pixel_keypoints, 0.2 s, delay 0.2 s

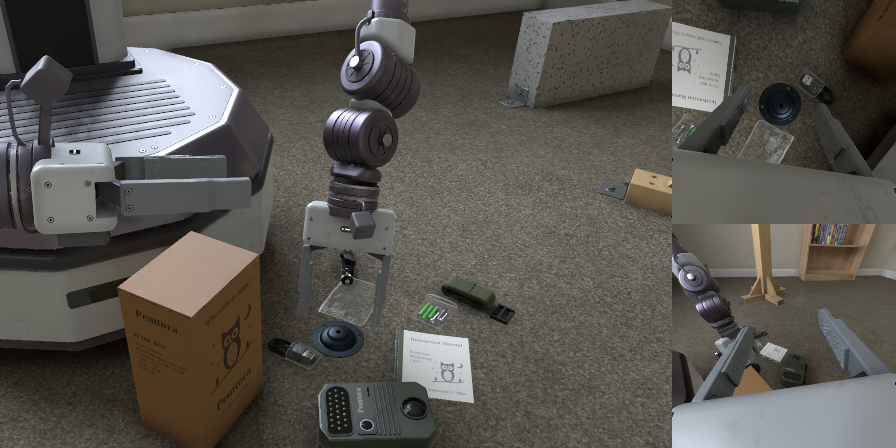R -90 -36 509, 93 -5 35, 35 27 -90, 86. L 5 115 802, -11 98 13, -99 -13 10, 84. Camera 580, 5 -84 -54

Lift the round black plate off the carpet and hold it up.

R232440500 L511532520464657520537673520
